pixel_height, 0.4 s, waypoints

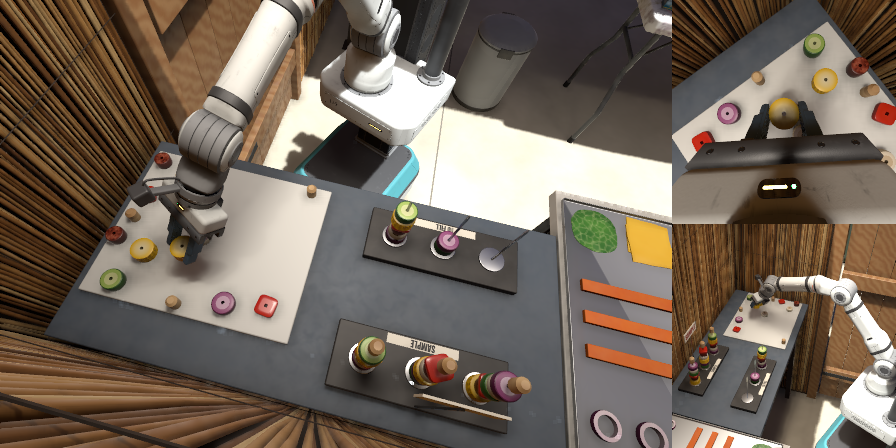R -235 586 239, -38 85 -37, -70 0 71, 40. Camera 665, 6 89 45, 100 -6 0

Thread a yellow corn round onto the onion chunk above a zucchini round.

R235237110500487500498
